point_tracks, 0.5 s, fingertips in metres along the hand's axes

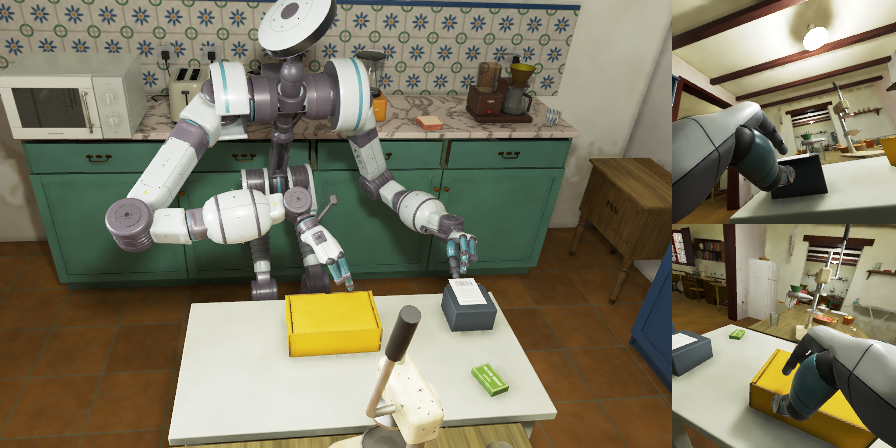R 29 155 1478, 42 83 37, 21 31 -93, 23, tips 21 27 153, 23 87 154, 9 54 92. L 370 140 1603, -17 83 -53, -33 46 82, 12, tips 21 -35 154, 24 -80 155, 9 -55 92. Base. Camera 1034, 4 -85 -53
0: (326.9, 244.2, 1.433)
1: (343.8, 276.5, 1.498)
2: (347.4, 282.9, 1.458)
3 thumb: (0.021, 0.027, 0.153)
4 index: (0.023, 0.087, 0.154)
5 middle: (0.009, 0.054, 0.092)
10: (460.7, 235.9, 1.667)
11: (456.4, 271.9, 1.616)
12: (461.9, 267.8, 1.590)
13 thumb: (0.021, -0.035, 0.154)
14 index: (0.024, -0.080, 0.155)
15 middle: (0.009, -0.055, 0.092)
base: (0.000, 0.000, 0.000)

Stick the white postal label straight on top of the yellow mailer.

0: (327.0, 244.3, 1.434)
1: (343.8, 276.6, 1.498)
2: (347.4, 283.0, 1.459)
3 thumb: (0.022, 0.028, 0.153)
4 index: (0.022, 0.088, 0.155)
5 middle: (0.009, 0.054, 0.093)
10: (462.3, 238.1, 1.653)
11: (458.3, 274.1, 1.600)
12: (463.0, 270.7, 1.578)
13 thumb: (0.021, -0.040, 0.154)
14 index: (0.024, -0.075, 0.155)
15 middle: (0.009, -0.055, 0.093)
